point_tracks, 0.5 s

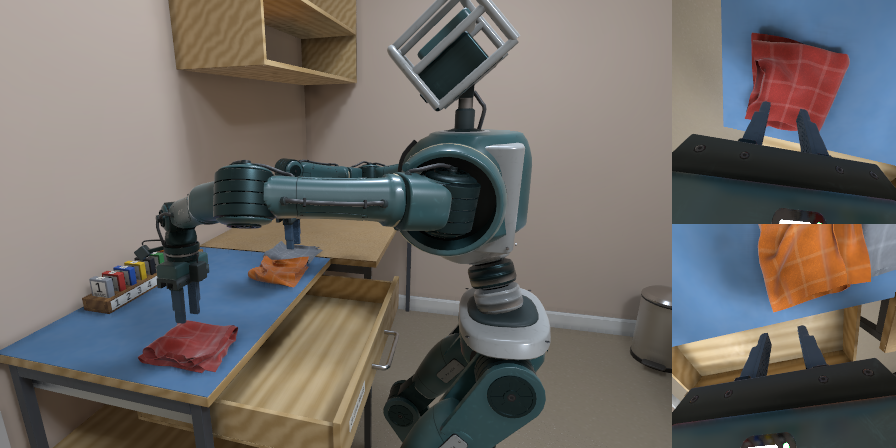R -122 53 1184, 4 96 28, 29 -28 92, 37. L -315 188 876, 1 98 21, 28 -21 94, 37. Base. Camera 1303, -2 -96 -27
0: (289.7, 200.6, 1.151)
1: (288.7, 244.6, 1.158)
2: (296.4, 238.3, 1.211)
10: (181.9, 257.4, 0.851)
11: (194.9, 306.3, 0.903)
12: (178.2, 317.2, 0.849)
base: (0.000, 0.000, 0.000)

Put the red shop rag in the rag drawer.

0: (289.8, 200.6, 1.151)
1: (288.6, 244.6, 1.158)
2: (296.3, 238.3, 1.210)
10: (181.7, 257.6, 0.850)
11: (194.7, 306.5, 0.903)
12: (178.0, 317.4, 0.849)
base: (0.000, -0.058, -0.001)
